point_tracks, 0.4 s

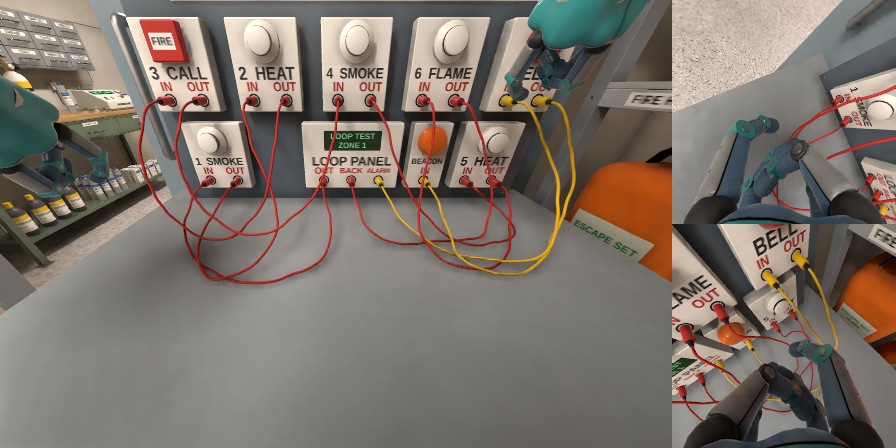R 267 -183 295, 30 28 91, 23 91 -36, 0, tips 0 23 79, 17 0 124, 0 -5 96, -17 0 124. L -326 -59 281, -23 35 91, -29 -92 28, 0, tips 0 -24 80, 17 0 124, 0 5 97, -17 0 124. Base. Head 0 32. Camera 246, 0 -85 -53
0: (612.2, -37.7, 0.186)
1: (533.0, 79.4, 0.299)
2: (541.4, 89.8, 0.292)
3: (0.000, 0.023, 0.079)
4: (0.017, 0.000, 0.124)
5: (0.000, -0.005, 0.096)
6: (-0.017, 0.000, 0.124)
10: (-54.6, 91.1, 0.172)
11: (75.1, 168.8, 0.284)
12: (74.6, 182.5, 0.278)
13: (0.000, -0.024, 0.080)
14: (0.017, 0.000, 0.124)
15: (0.000, 0.005, 0.097)
16: (-0.017, 0.000, 0.124)
base: (0.000, 0.000, 0.000)
head: (0.000, 0.556)

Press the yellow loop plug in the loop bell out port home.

0: (570.4, -16.7, 0.234)
1: (523.6, 72.5, 0.345)
2: (531.8, 80.9, 0.337)
3: (0.000, 0.023, 0.085)
4: (0.016, 0.000, 0.124)
5: (0.000, -0.012, 0.086)
10: (-53.9, 90.9, 0.172)
11: (75.5, 168.7, 0.284)
12: (74.9, 182.4, 0.278)
13: (0.000, -0.023, 0.084)
15: (0.000, 0.012, 0.086)
